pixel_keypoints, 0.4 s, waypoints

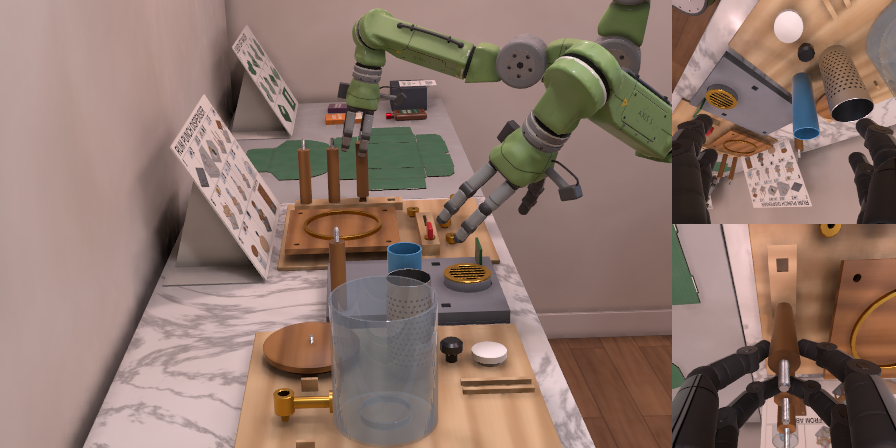R 37 -164 2009, -17 92 35, -1 35 -94, 20, tips 18 -18 147, 18 19 147, -18 6 143, -18 -7 143. L 214 -18 1330, -37 64 67, -72 27 -65, 126, tips 18 74 146, 18 -74 147, -18 -74 147, -18 74 146. Base. Camera 697, -4 -94 -35

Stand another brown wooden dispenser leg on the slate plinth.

R526289496516368493516373500t500510497i500485494m500499500r500501500 Lt500499501i500500500m500500500r500500500 B500500500
